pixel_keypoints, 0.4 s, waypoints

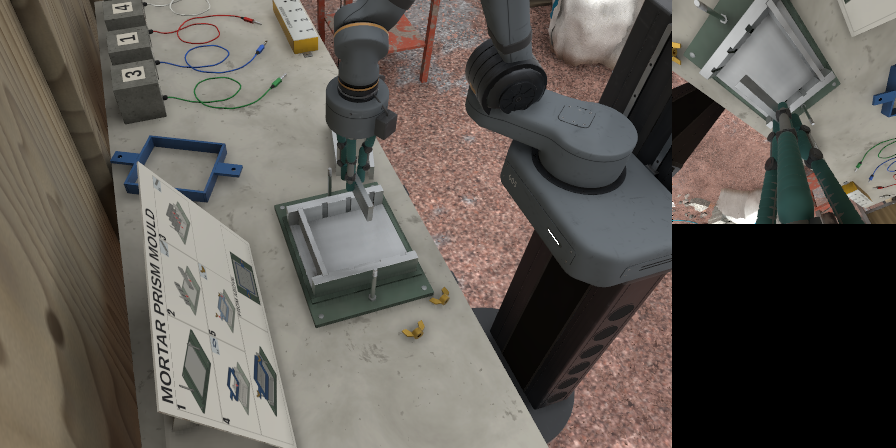R 29 -85 1044, -2 64 77, -95 24 -22, 18. Base. Camera 894, 1 -64 -77

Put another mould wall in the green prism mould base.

R528410504531477502517481504
